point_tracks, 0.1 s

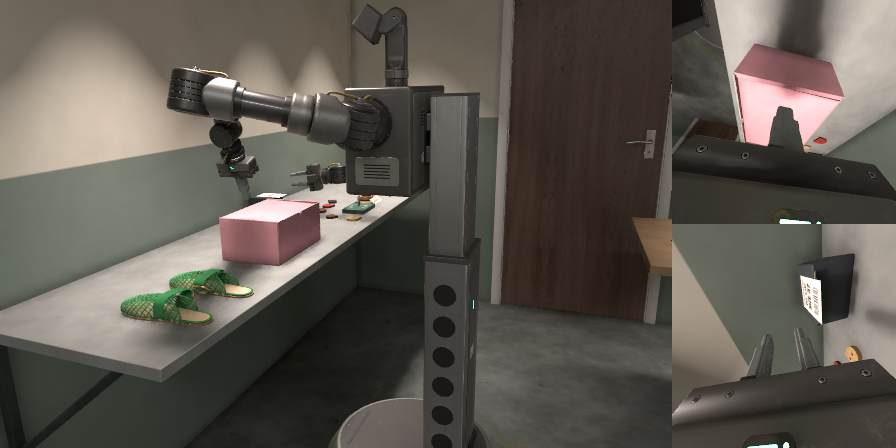R -180 -190 2294, -95 7 32, 15 97 21, 30. L -270 -88 1614, 18 81 55, -92 -6 39, 0. Base. Camera 522, -3 -97 -24
0: (319.2, 175.7, 2.256)
1: (292.0, 172.8, 2.288)
2: (293.9, 184.3, 2.299)
10: (234.0, 158.6, 1.548)
11: (242.6, 193.5, 1.618)
12: (248.3, 193.8, 1.610)
base: (0.000, 0.000, 0.000)

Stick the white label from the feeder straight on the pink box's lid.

0: (318.0, 181.2, 2.271)
1: (291.0, 178.3, 2.303)
2: (292.9, 189.7, 2.314)
10: (233.6, 158.9, 1.549)
11: (242.2, 193.8, 1.619)
12: (247.8, 194.1, 1.611)
